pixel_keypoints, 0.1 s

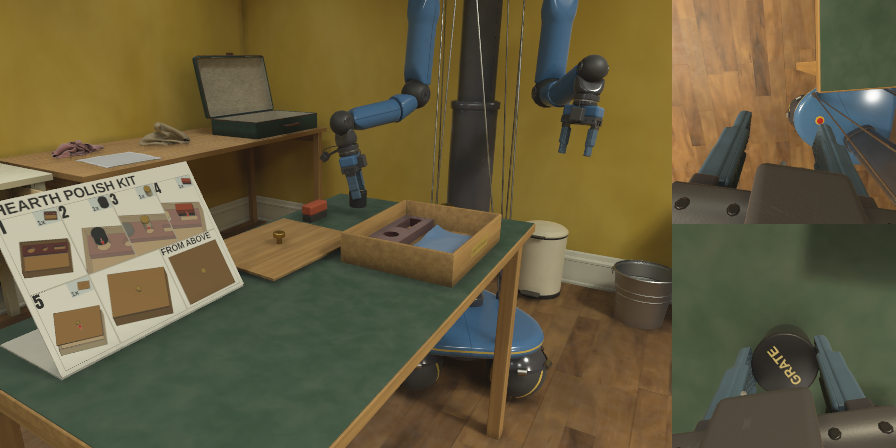R 71 -99 1656, 24 94 23, -28 29 -92, 55. L 670 -206 1468, -14 98 17, -68 -22 70, 60. Base. Camera 1245, -1 -95 -31

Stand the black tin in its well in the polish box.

R511381477523435474517441480 L745325500 B500500500
